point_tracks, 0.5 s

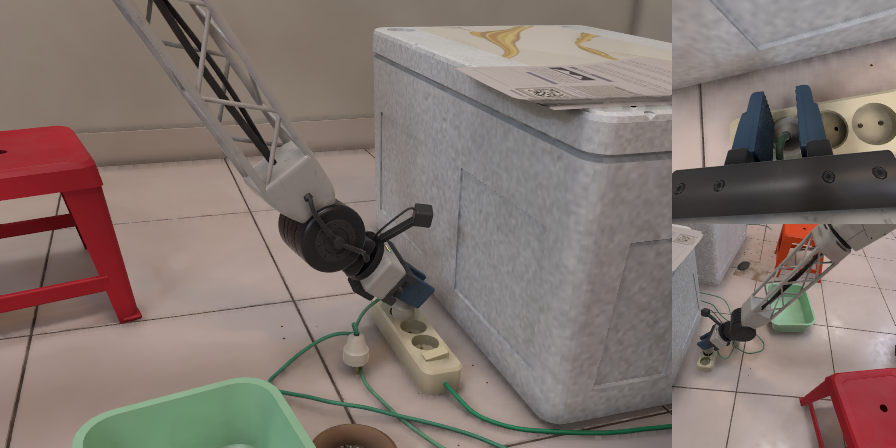R 117 94 969, 72 46 52, 27 50 -82, 23. Camera 548, 2 -92 -39
0: (356.7, 251.3, 0.908)
1: (409.6, 278.8, 0.987)
2: (420.4, 295.7, 0.952)

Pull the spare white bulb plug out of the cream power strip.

0: (353.2, 242.5, 0.922)
1: (410.3, 279.0, 0.985)
2: (415.4, 285.3, 0.967)
